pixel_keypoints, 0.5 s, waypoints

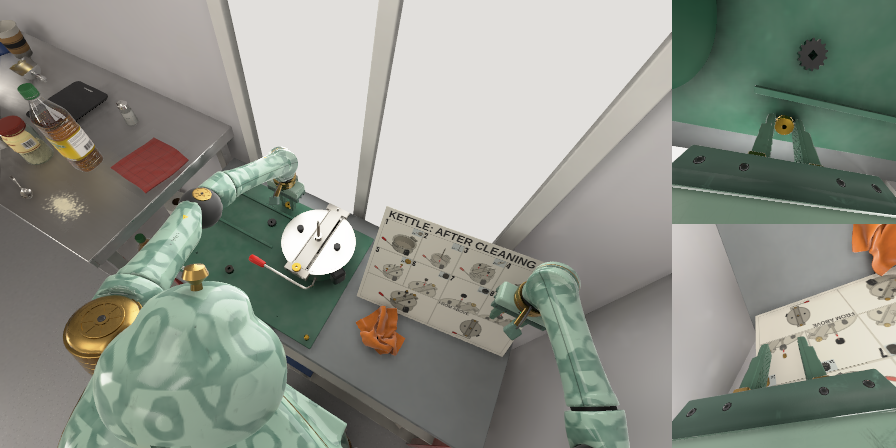R 392 221 805, 0 52 86, -87 -42 25, 38. L -157 -66 1151, -2 52 85, -87 -44 24, 24. Base. Camera 966, 2 -53 -85

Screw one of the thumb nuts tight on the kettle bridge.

R684611504670644505649629502 L449433493450465491455468496 B500500500
